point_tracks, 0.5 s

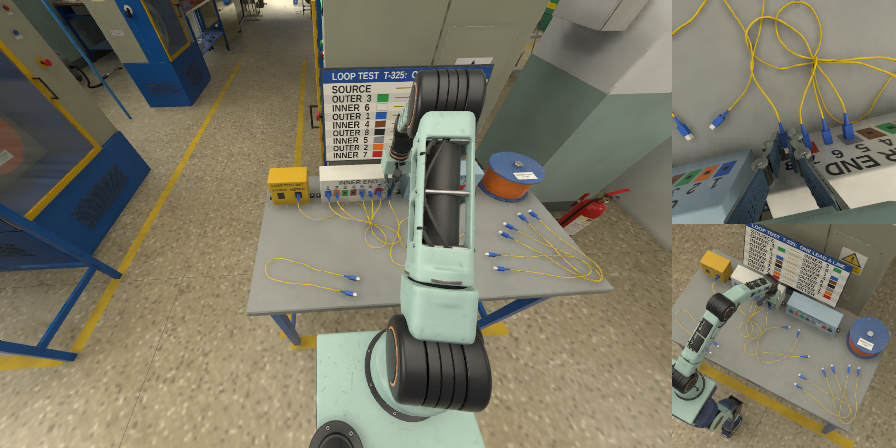R 208 -123 889, 0 59 81, -100 5 -4, 12. Base. Camera 701, 0 -61 -79
0: (394.0, 168.2, 0.793)
1: (391.5, 191.9, 0.890)
2: (383.6, 192.3, 0.889)
base: (0.000, 0.000, 0.000)

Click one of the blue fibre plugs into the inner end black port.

0: (392.8, 166.0, 0.801)
1: (389.8, 189.7, 0.898)
2: (383.4, 190.0, 0.897)
